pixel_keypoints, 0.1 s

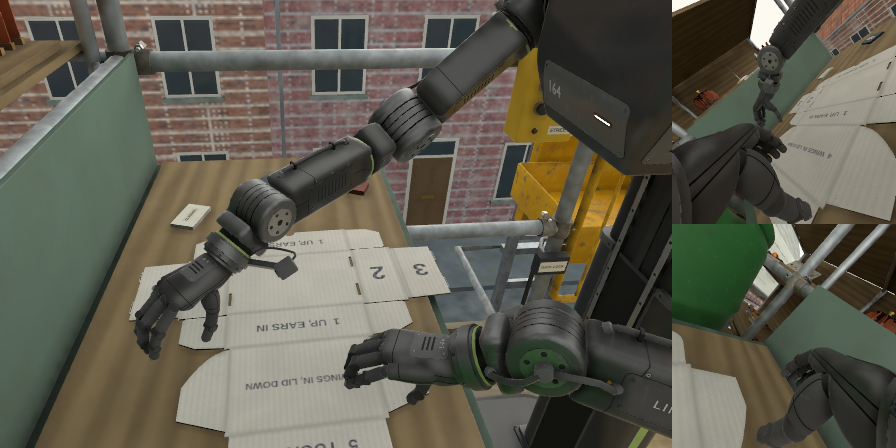R -202 153 618, -26 91 33, -68 7 -73, 63, tips 13 1 104, 18 77 105, 3 77 106, -11 78 102, -23 78 90. L 59 189 572, -33 72 62, 88 47 -7, 63, tips 13 -1 105, 18 -77 105, 3 -77 105, -10 -78 102, -24 -79 90. Base. Camera 559, 1 -83 -56

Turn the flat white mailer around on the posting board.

R361556509372665506317688512t500500500i500500500m500500500r500500500l500501500 L589649508574759507517712507t501500500m500499500r500500500 B500500500
